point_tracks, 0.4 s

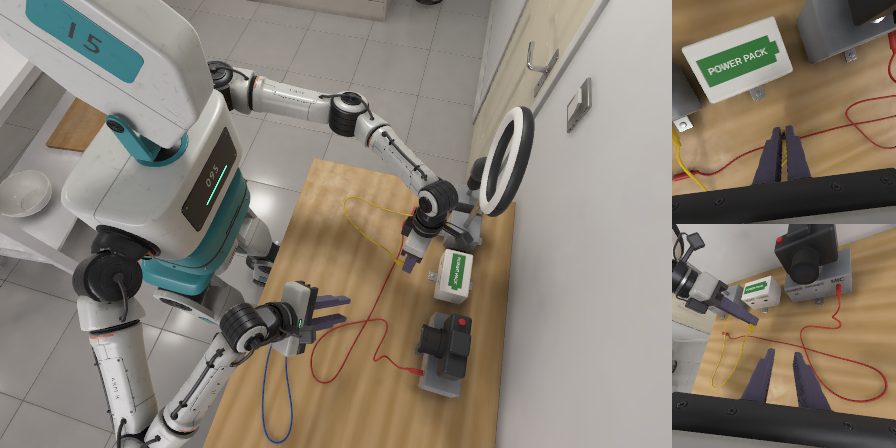R 11 184 819, 63 6 78, -22 97 10, 30. L 185 104 958, -7 60 80, -49 68 -55, 8. Base. Camera 1827, -2 -46 -89
0: (301.6, 315.4, 0.726)
1: (342.7, 297.1, 0.816)
2: (337.6, 319.0, 0.822)
10: (419.8, 237.3, 0.862)
11: (405.9, 268.3, 0.950)
12: (410.1, 260.2, 0.965)
base: (0.000, 0.000, 0.000)

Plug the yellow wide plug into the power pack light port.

0: (319.4, 317.3, 0.775)
1: (357.7, 292.8, 0.858)
2: (353.0, 313.2, 0.872)
10: (406.7, 244.7, 0.871)
11: (392.8, 287.3, 0.921)
12: (394.2, 282.6, 0.938)
